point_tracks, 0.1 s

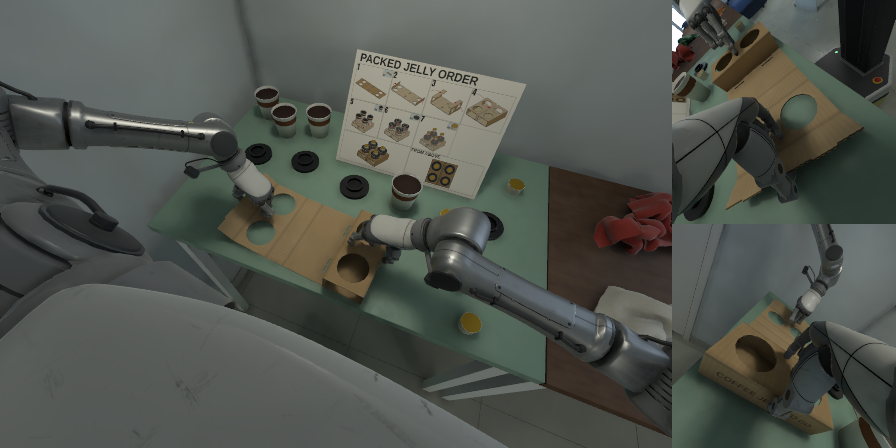R 76 64 686, -21 43 88, -87 -50 4, 48, tips 11 6 134, 16 95 136, 7 47 80, -11 44 71. L -221 -40 799, -20 44 87, -87 -49 5, 32, tips 14 -14 123, 17 -77 121, 7 -47 81, -11 -43 71. Base. Head 28 57. Camera 667, 0 -54 -84
0: (386.4, 229.3, 0.581)
1: (380.6, 258.1, 0.685)
2: (355.0, 243.4, 0.687)
3: (0.011, 0.006, 0.134)
4: (0.016, 0.095, 0.136)
5: (0.007, 0.047, 0.080)
6: (-0.011, 0.044, 0.071)
10: (251.5, 183.5, 0.695)
11: (245.3, 203.7, 0.801)
12: (261.7, 213.1, 0.798)
13: (0.014, -0.014, 0.123)
14: (0.017, -0.077, 0.121)
15: (0.007, -0.047, 0.081)
16: (-0.011, -0.043, 0.071)
base: (0.000, 0.000, 0.000)
head: (0.494, 0.995)

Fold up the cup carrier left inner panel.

0: (384.4, 230.4, 0.587)
1: (380.2, 259.4, 0.690)
2: (354.8, 245.2, 0.695)
3: (0.011, 0.007, 0.134)
4: (0.017, 0.094, 0.136)
10: (260.7, 188.2, 0.691)
11: (251.5, 206.3, 0.796)
12: (267.1, 215.7, 0.796)
13: (0.015, -0.022, 0.121)
14: (0.016, -0.085, 0.125)
15: (0.007, -0.047, 0.080)
